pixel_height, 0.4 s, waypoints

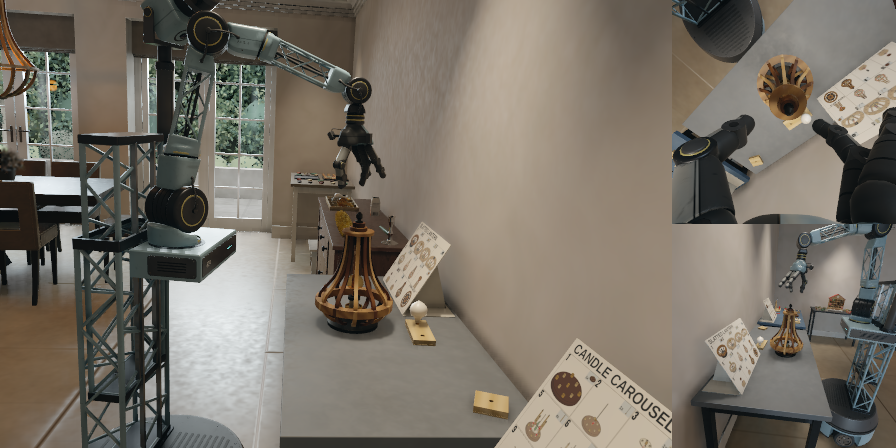R 64 191 1682, 2 100 1, 64 -2 77, 79, tips 0 -52 176, 30 124 157, 0 50 178, -30 125 157. Base. Camera 674, 1 20 98, 100 -5 0

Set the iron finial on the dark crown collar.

R352180481500500500501t500500500i500500500m500500500r500500500 B500500500
